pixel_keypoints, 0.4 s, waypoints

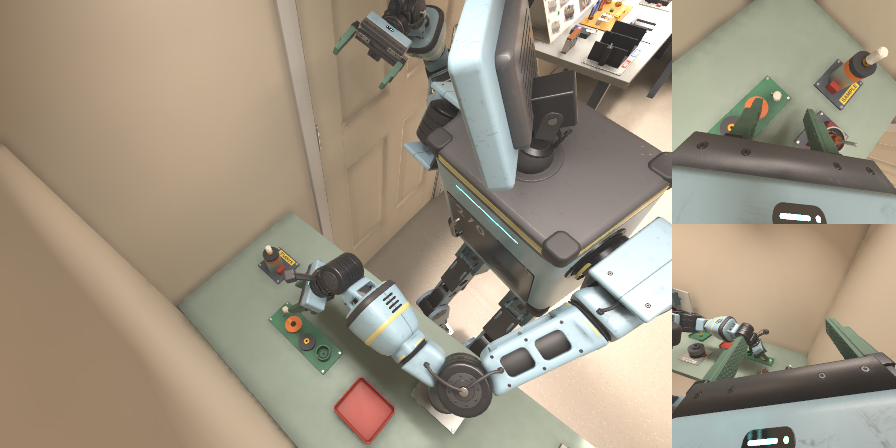R 54 -335 815, -53 75 -39, -81 -59 -4, 110. L -97 182 966, -53 38 76, 20 -81 55, 58. Camera 1841, -8 -57 -82

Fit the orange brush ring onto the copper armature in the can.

R551215500 L477624512458616513449664509
